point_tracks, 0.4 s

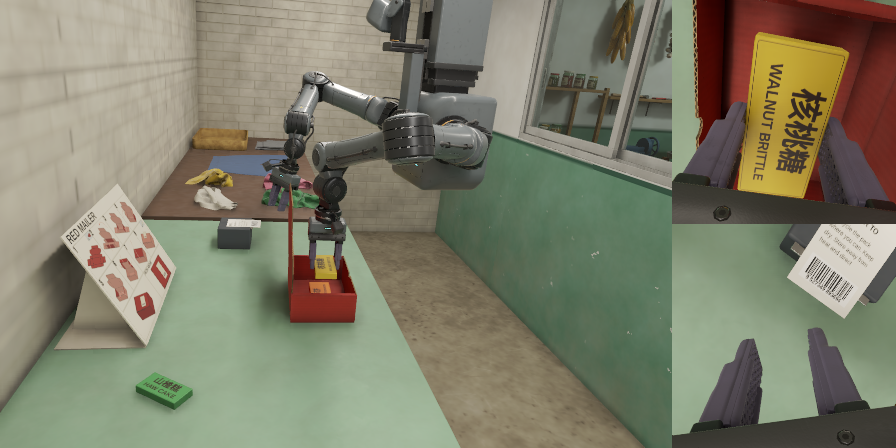R -203 -65 1659, -32 91 28, -75 -42 51, 37. L -30 105 1281, -7 94 32, -99 -4 -12, 54. Base. Camera 643, 7 -94 -32
0: (286.2, 171.4, 1.626)
1: (281.7, 207.4, 1.645)
2: (270.3, 200.7, 1.674)
10: (326.5, 219.6, 1.242)
11: (309.5, 262.0, 1.276)
12: (337.4, 262.7, 1.285)
base: (0.000, 0.000, 0.000)

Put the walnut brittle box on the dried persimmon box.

0: (286.2, 171.3, 1.626)
1: (281.6, 207.3, 1.644)
2: (270.2, 200.6, 1.673)
10: (324.9, 215.0, 1.274)
11: (309.5, 256.5, 1.309)
12: (334.4, 256.9, 1.319)
